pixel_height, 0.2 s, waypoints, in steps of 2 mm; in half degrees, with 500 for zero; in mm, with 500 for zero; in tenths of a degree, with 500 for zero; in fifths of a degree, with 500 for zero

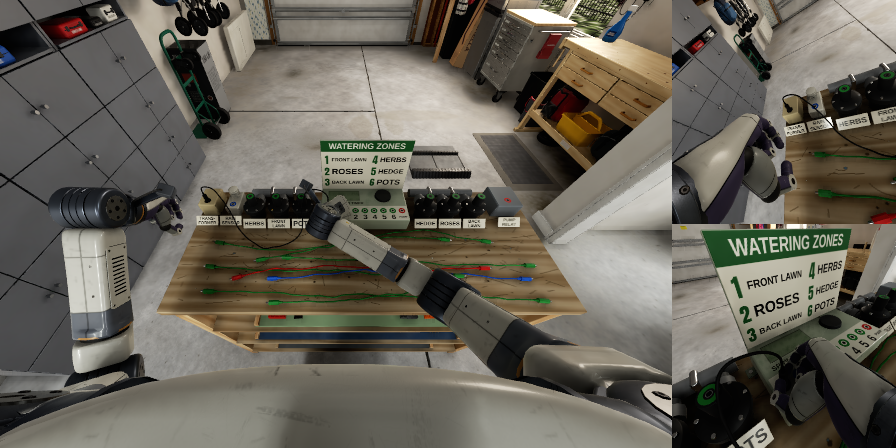R -29 582 506, -37 79 49, 79 -1 62, 2, tips 22 36 106, 19 59 107, 6 45 63, -10 42 56, -22 42 51. L -410 474 357, 10 99 4, 37 0 -93, 10, tips 17 -29 107, 17 -65 108, 6 -43 74, -10 -40 66, -22 -39 60. Base. Head 0 53. Camera 1524, 0 80 60, 100 0 0

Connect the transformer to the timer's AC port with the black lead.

R327209468499484500498t498527478i506472478m500499501r500501499l501499501 L181223524500500500501t500500501i500501500m500500500r500500500l500500500 B500500500
